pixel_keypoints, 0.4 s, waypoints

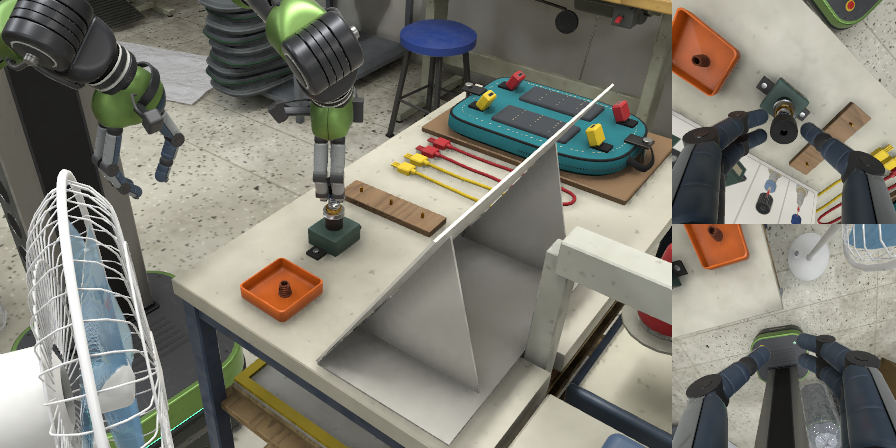R -250 -61 906, 1 81 59, -76 39 -52, 27, tips 0 -23 145, 12 21 146, -12 21 147. L -3 -60 994, 2 81 59, 12 -58 80, 33, tips 0 26 146, 12 -24 146, -12 -25 146. Base. Camera 647, -1 -81 -59

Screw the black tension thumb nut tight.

R293305500328419501292440499t500500500i500500500m500500500 L495322500483427491510443510t500500500i500501500m500500500 B500500500
